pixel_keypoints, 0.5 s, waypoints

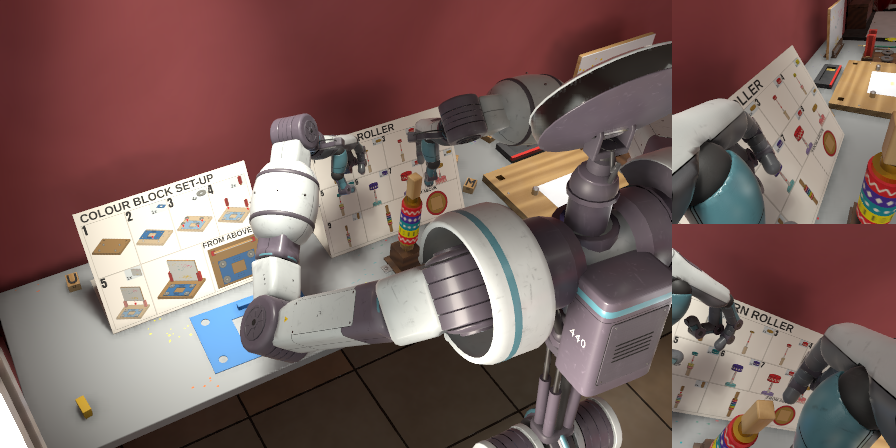R 203 -127 1747, -4 71 70, -14 -70 70, 34, tips 22 20 153, 22 96 155, 9 54 93. L 50 -104 1873, 37 76 53, -35 64 -68, 34, tips 24 -21 138, 23 -95 140, 9 -54 92. Base. Camera 1467, 2 -72 -70

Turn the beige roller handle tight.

R595352498591428498586405498t500500500i500500500m500500499 L502375500t499500500i500500500m500500500 B500500500
